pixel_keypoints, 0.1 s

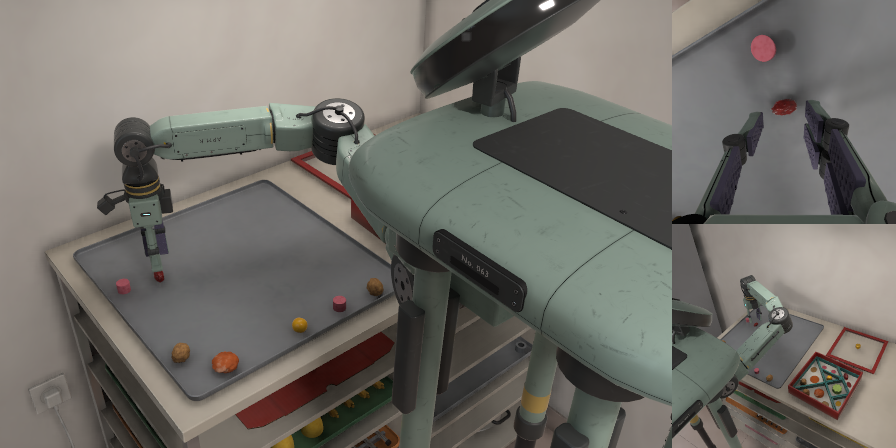R -351 60 1366, 2 83 56, -22 -54 81, 44. Base. Camera 868, -1 -83 -55

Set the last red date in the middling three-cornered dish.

R309468500320560500319532500 B500500500
